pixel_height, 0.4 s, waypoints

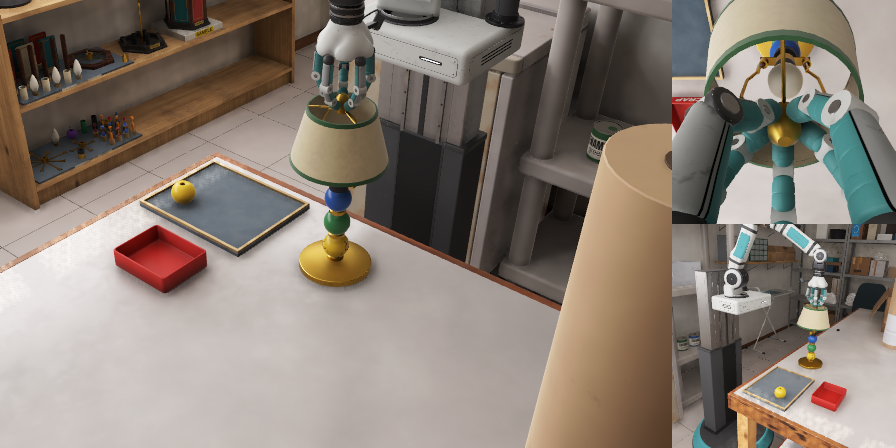R 36 629 1311, 0 100 0, -2 0 -100, 19, tips 0 -16 145, 16 -5 146, 11 14 147, -11 14 146, -16 -5 146. Base. Camera 1005, 2 57 82, 100 -4 0

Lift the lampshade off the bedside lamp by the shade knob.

R345064443499500500509t500529478i460513463m473465460r527466461l540512464
